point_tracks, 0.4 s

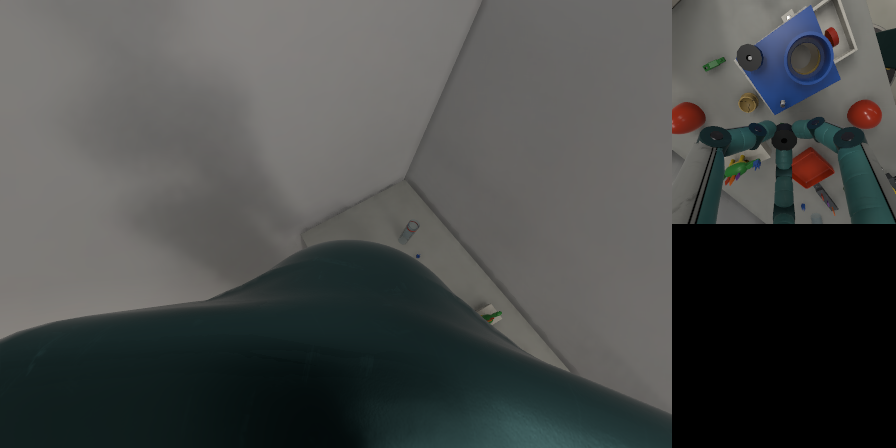R 403 457 649, 1 41 91, -85 -48 22, 20, tips 0 -18 151, 16 9 151, -16 9 151. Base. Camera 962, 0 -42 -91
0: (510.0, 400.4, 0.540)
1: (488.0, 393.1, 0.645)
2: (473.8, 384.0, 0.654)
3: (0.000, -0.018, 0.151)
4: (0.016, 0.009, 0.151)
5: (-0.016, 0.009, 0.151)
base: (0.000, 0.000, 0.000)

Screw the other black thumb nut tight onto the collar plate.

0: (510.4, 405.3, 0.543)
1: (485.7, 396.2, 0.649)
2: (476.7, 390.2, 0.655)
3: (0.000, 0.000, 0.142)
4: (-0.007, -0.004, 0.137)
5: (0.007, -0.004, 0.136)
